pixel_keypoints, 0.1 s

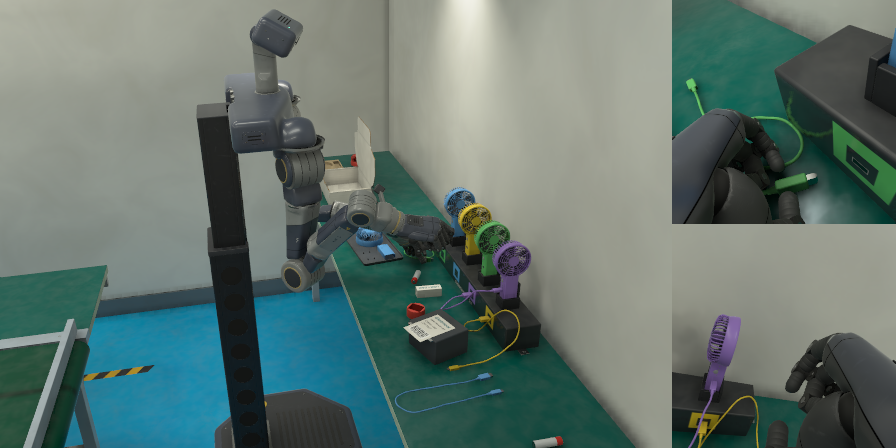R 253 61 1590, 43 68 59, 90 -29 -33, 16, tips 18 25 106, 17 68 107, 7 43 74, -10 40 66, -22 39 60. L 303 122 2156, 43 83 34, -12 43 -89, 10, tips 18 -29 106, 18 -65 108, 7 -43 74, -10 -40 66, -21 -39 59. Base. Camera 1051, -4 -90 -43

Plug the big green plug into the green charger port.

R582486500592538501607531499t500499500i500500500m500500500r500500499l500500499 L574504499587550501587546497t500499500i501500500m500500500l501500500 B500500500
